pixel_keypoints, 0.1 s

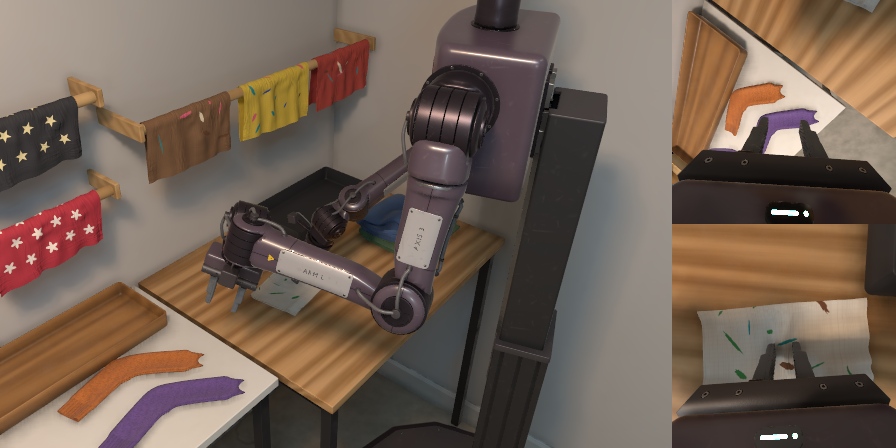R -94 132 1639, -38 65 65, 48 -47 74, 23. L -229 155 1277, -33 77 55, 93 36 6, 44. Base. Camera 1822, 3 -84 -54

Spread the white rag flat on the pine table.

R480532501460580503466570498 L401547500 B500500500
